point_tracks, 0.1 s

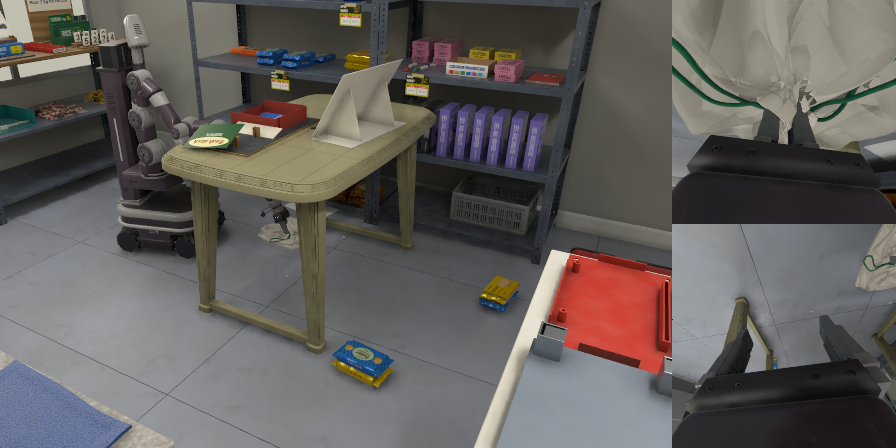R -619 -196 2416, 27 92 29, 49 -39 78, 94. L -264 37 2938, 34 87 36, 20 -44 88, 17. Base. Camera 1370, 1 -90 -45
0: (186.7, 153.3, 2.382)
1: (187.2, 183.3, 2.372)
2: (204.7, 175.0, 2.461)
10: (277.9, 210.3, 2.895)
11: (287.3, 228.3, 2.954)
12: (285.3, 231.3, 2.922)
base: (0.000, 0.000, 0.000)

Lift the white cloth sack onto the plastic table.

0: (186.8, 153.4, 2.382)
1: (187.3, 183.4, 2.372)
2: (204.8, 175.0, 2.461)
10: (277.5, 210.9, 2.896)
11: (286.5, 229.2, 2.951)
12: (285.0, 231.6, 2.926)
